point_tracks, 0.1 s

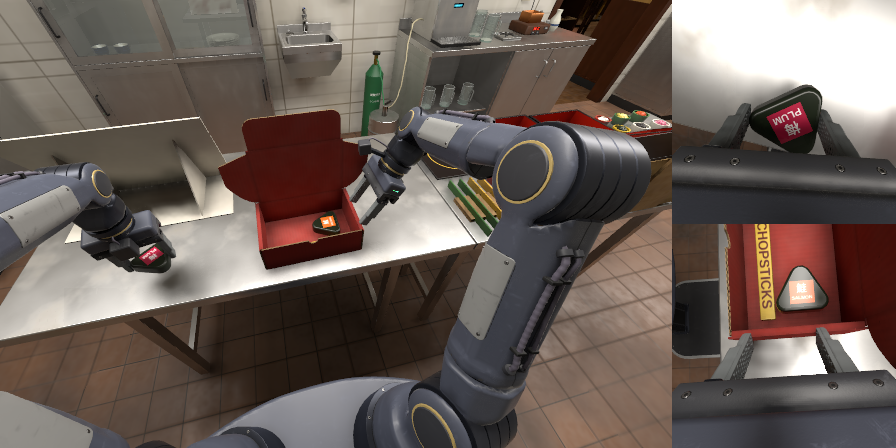R 59 -38 658, -50 67 55, -26 -72 65, 70. L -400 75 578, -6 57 82, 90 -32 29, 72. Base. Camera 548, 0 -67 -74
0: (388.5, 169.4, 0.592)
1: (364.9, 220.7, 0.629)
2: (353.4, 195.7, 0.687)
10: (115.2, 226.4, 0.480)
11: (172.3, 250.2, 0.591)
12: (125.1, 265.5, 0.564)
base: (0.000, 0.000, 0.000)

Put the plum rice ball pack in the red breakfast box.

0: (387.6, 171.2, 0.595)
1: (364.6, 222.4, 0.632)
2: (353.2, 197.4, 0.691)
10: (141.5, 212.7, 0.479)
11: (193.7, 239.5, 0.590)
12: (148.0, 253.3, 0.565)
